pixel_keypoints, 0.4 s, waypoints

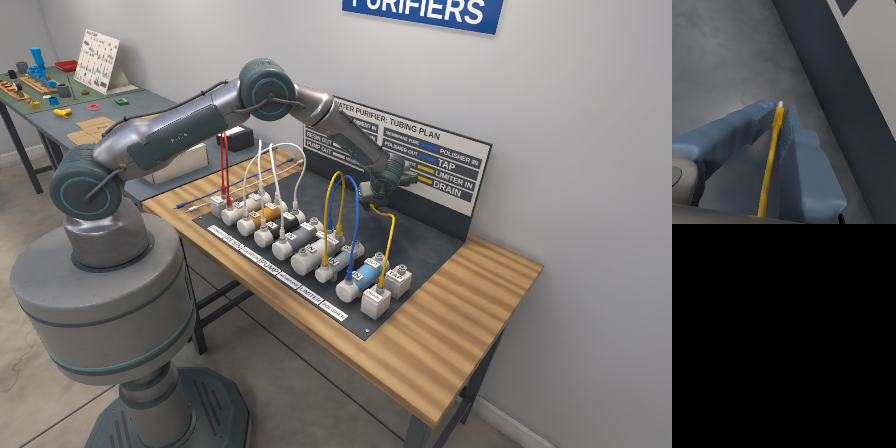R 120 -61 1272, -6 30 95, 98 -15 11, 12. Base. Camera 727, 4 -82 -57

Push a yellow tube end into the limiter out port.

R546407415530449405536451405
